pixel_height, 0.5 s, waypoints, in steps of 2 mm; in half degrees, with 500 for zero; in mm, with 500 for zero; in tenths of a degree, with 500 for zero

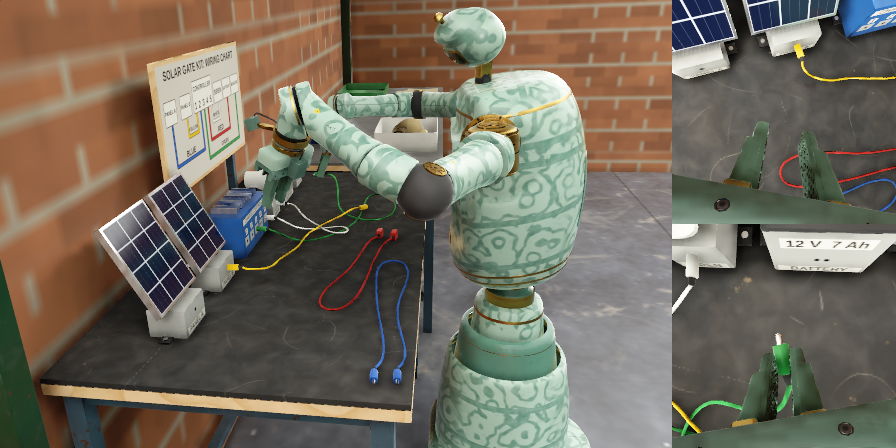R -68 524 1797, -34 94 -4, -11 0 99, 13. L -139 384 1141, -31 92 24, 61 0 79, 28. Base. Camera 1465, -1 36 93, 100 4 0

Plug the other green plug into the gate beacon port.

R318163463500526501487 L273198540500500500499 B500500500
